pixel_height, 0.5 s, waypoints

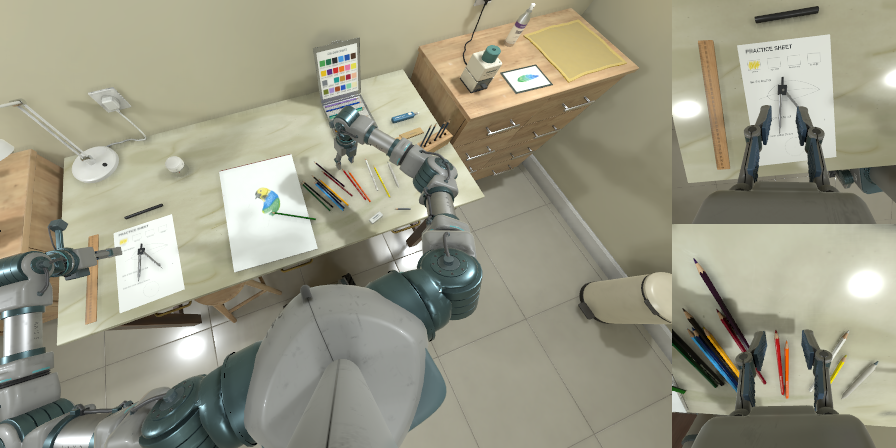R 37 821 577, 1 100 0, 85 0 53, 46. L -676 721 184, -9 91 40, 98 0 22, 32. Base. Camera 859, 0 93 36, 100 0 0

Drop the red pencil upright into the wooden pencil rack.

R342163027500499501471 L108252139500500500500 B500500500
